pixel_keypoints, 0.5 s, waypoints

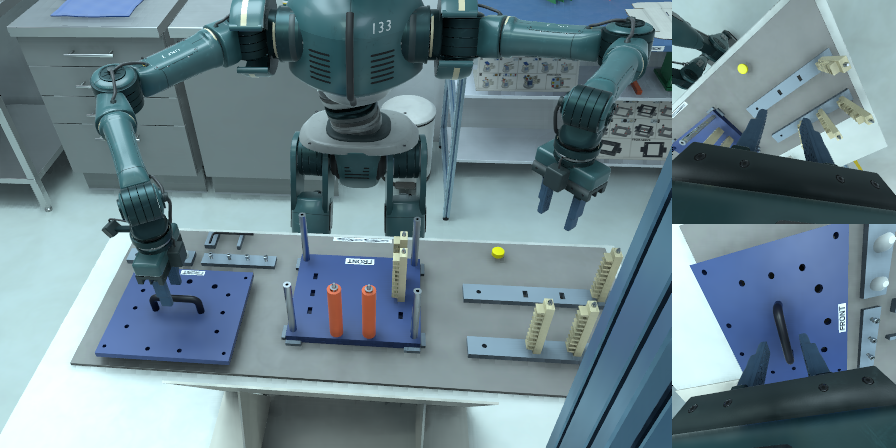R -308 122 1084, 4 74 67, 9 -67 74, 42. L 384 -17 1008, 3 75 66, 58 53 -62, 47. Base. Camera 901, -4 -74 -67

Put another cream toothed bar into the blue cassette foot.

R319527500 L792436515792519530752514499 B500500500
